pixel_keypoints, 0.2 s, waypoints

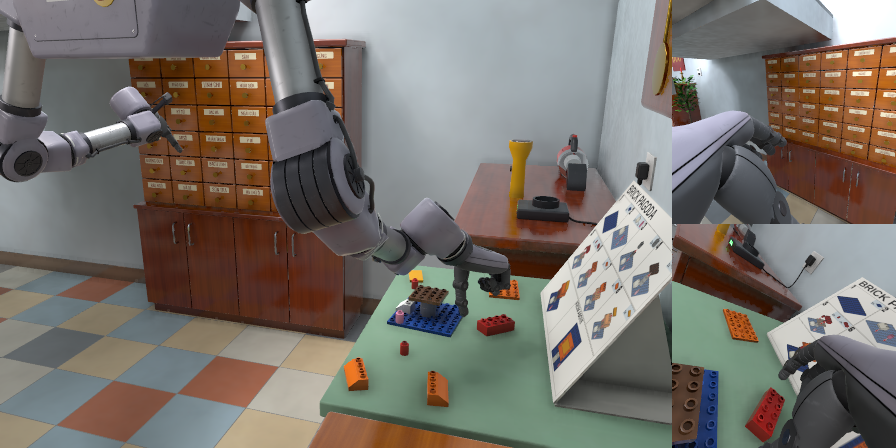R 274 142 1020, 19 91 36, 85 -34 40, 49, tips 15 2 124, 24 90 126, 5 44 74, -11 40 66, -27 38 59. L -455 -233 1506, 39 56 73, 53 51 -68, 96, tips 15 12 123, 26 -105 124, 5 -106 125, -16 -106 122, -40 -102 103. Base. Camera 496, -1 -96 -29

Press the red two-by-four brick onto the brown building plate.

R641530491635627497668602490t500500500i500500500m500500500r500500500l500500500 L308327500 B500500500
